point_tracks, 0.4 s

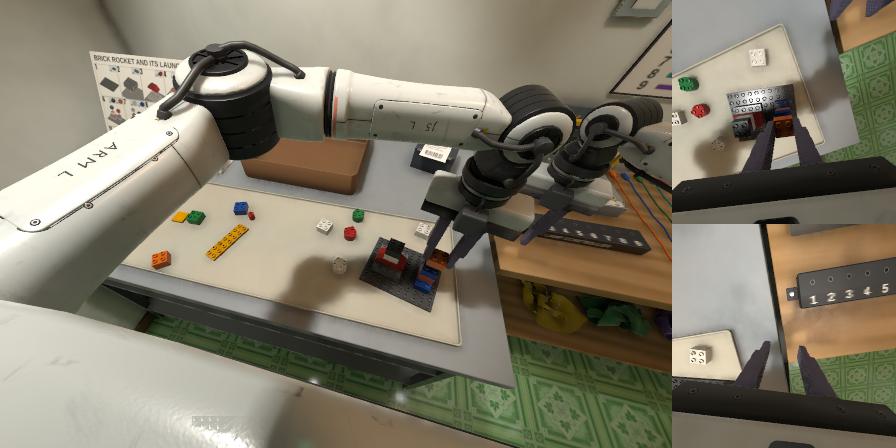R 396 20 535, 0 62 78, 85 41 -32, 48. L 195 61 447, -1 63 78, 89 36 -29, 30. Base. Head 14 52. Camera 498, 0 -62 -78
0: (547.7, 193.6, 0.441)
1: (494.1, 225.5, 0.546)
2: (527.2, 238.2, 0.524)
10: (466.2, 212.9, 0.353)
11: (452.1, 260.6, 0.439)
12: (425.1, 249.9, 0.454)
base: (0.000, 0.000, 0.000)
head: (0.250, 0.900)

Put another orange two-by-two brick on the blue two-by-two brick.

0: (547.7, 193.5, 0.441)
1: (494.1, 225.5, 0.546)
2: (527.2, 238.2, 0.524)
10: (463.3, 216.6, 0.360)
11: (442.0, 259.4, 0.450)
12: (431.5, 255.2, 0.456)
